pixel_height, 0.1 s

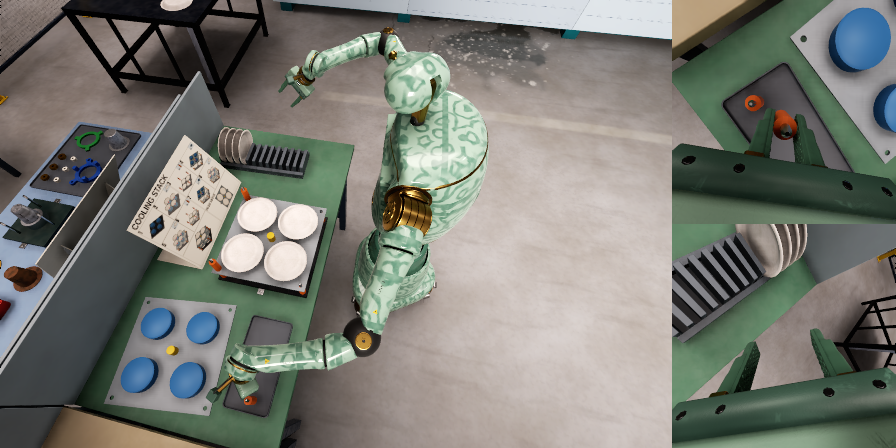R -218 884 1095, -64 76 10, -63 -60 50, 63. L -299 1017 43, -29 94 -18, -54 0 84, 23. Base. Camera 1127, -2 87 49, 100 2 0

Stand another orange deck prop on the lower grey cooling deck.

R287096243 L234380163500500500477
